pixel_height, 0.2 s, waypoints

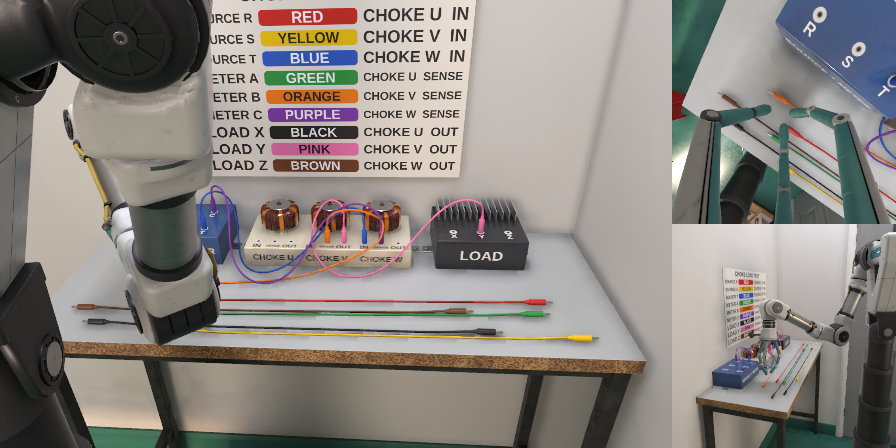R -384 548 829, -13 99 0, 99 13 4, 27, tips 0 -29 199, 14 8 199, -13 8 199. Base. Camera 616, -2 50 87, 100 3 0

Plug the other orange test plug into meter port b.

R144271040500500495499t500500500i500500500m500500500 B500500500
